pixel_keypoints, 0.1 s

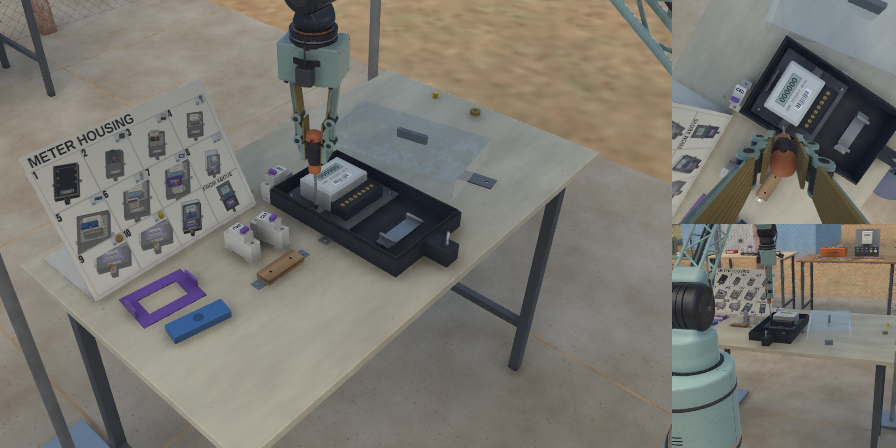R -42 -155 1447, 0 78 63, 95 19 -23, 31. Camera 966, 0 -78 -62

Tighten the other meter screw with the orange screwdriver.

R478310501471383504486393498
